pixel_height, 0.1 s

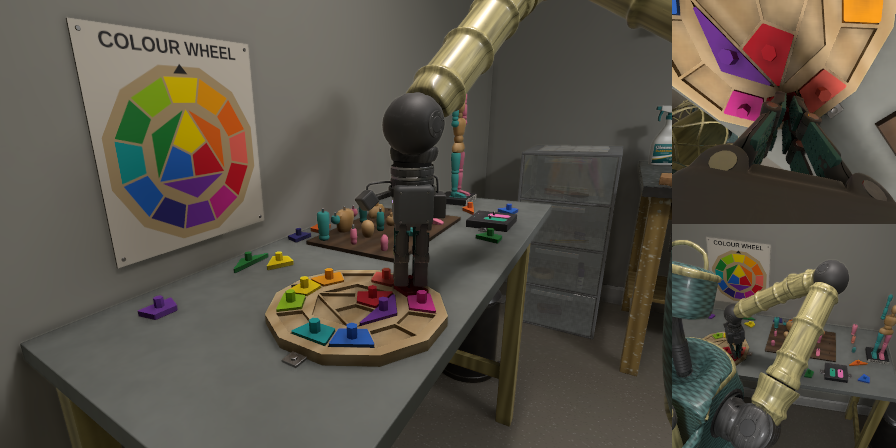R 109 251 584, 0 100 1, 9 -1 100, 8. Base. Camera 297, -1 27 96, 100 4 0

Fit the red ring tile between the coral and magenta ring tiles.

R409274042500500500492 B500500500
